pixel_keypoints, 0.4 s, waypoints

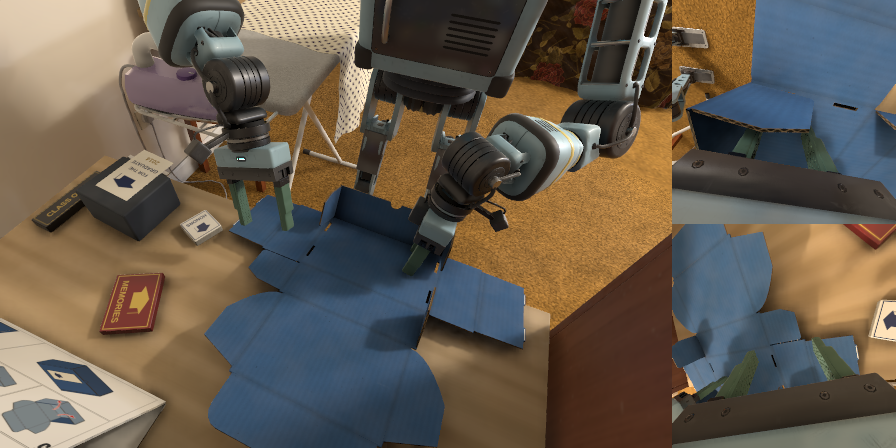R -115 -8 600, 12 91 40, -87 -10 48, 76. L 141 61 665, -28 70 65, -39 54 -75, 50. Base. Camera 565, 4 -63 -78

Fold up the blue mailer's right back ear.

R409439532451546518404542514 L607483513571571514580539507 B500500500
